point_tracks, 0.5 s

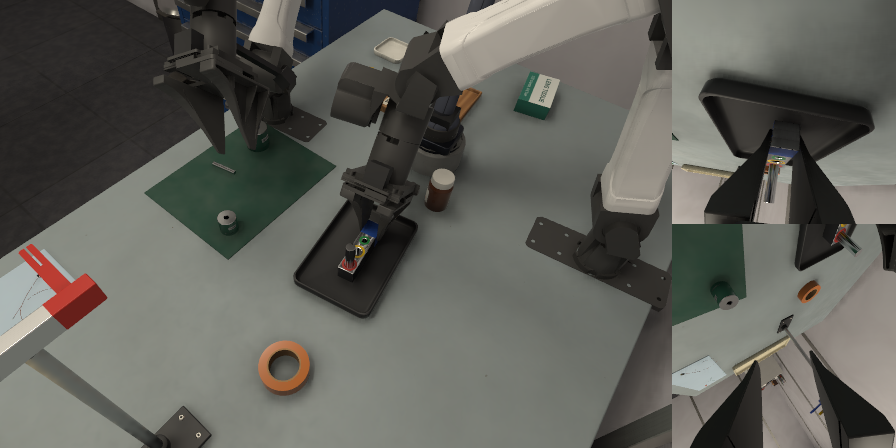R -132 -108 597, 1 100 -7, 87 -4 -49, 50. L 55 8 670, -30 89 34, 87 40 -28, 24. Camera 559, 2 -61 -80
0: (236.1, 53.8, 0.605)
1: (215.6, 145.1, 0.614)
2: (256.1, 138.4, 0.579)
10: (400.3, 152.4, 0.629)
11: (385.2, 234.6, 0.664)
12: (358.9, 222.6, 0.676)

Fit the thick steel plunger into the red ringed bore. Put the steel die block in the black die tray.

0: (236.1, 53.7, 0.605)
1: (215.4, 145.0, 0.614)
2: (255.9, 138.3, 0.579)
10: (399.8, 152.3, 0.629)
11: (391.5, 237.6, 0.661)
12: (352.0, 219.6, 0.679)
